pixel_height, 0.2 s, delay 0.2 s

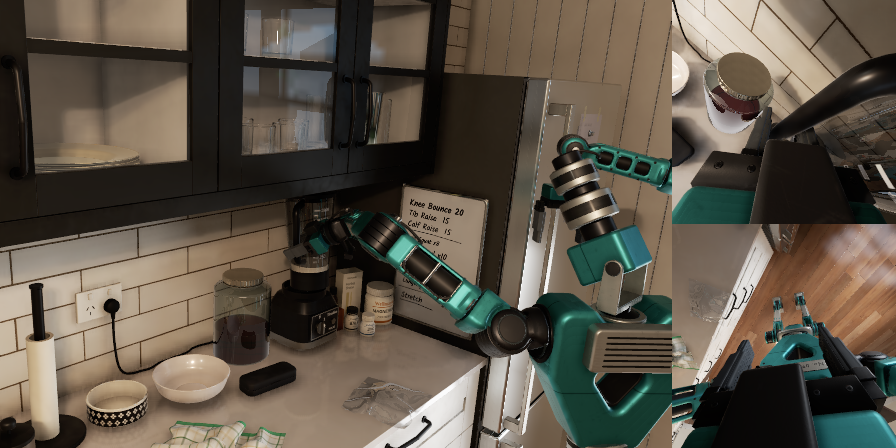R 542 342 1344, 0 100 0, 100 0 9, 94. L -92 474 1563, -77 49 40, 24 -36 90, 35. Camera 781, 1 25 97, 100 -6 0

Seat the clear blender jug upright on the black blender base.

R558236439500500500500 L291246312504500499465
